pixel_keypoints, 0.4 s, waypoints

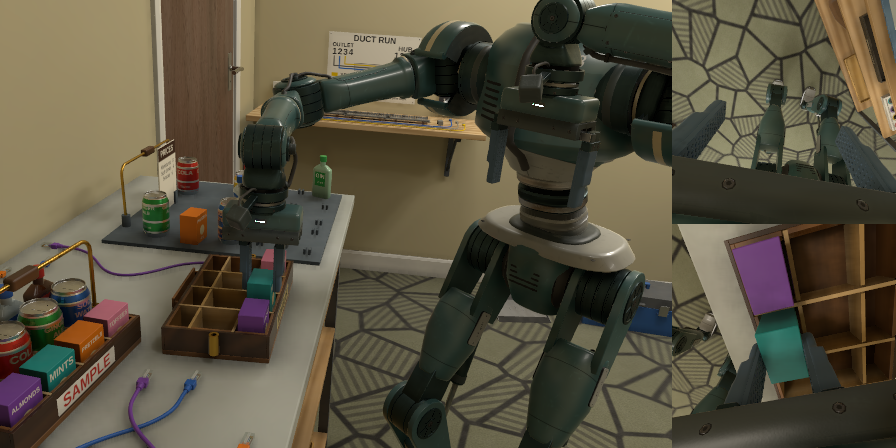R -112 87 906, -6 93 36, -100 -8 4, 35. L 260 -51 788, -6 93 35, -66 -30 68, 110. Base. Camera 1304, 6 -93 -35

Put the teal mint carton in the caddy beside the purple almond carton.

R426491508442602507409599507 L712304500 B500500500
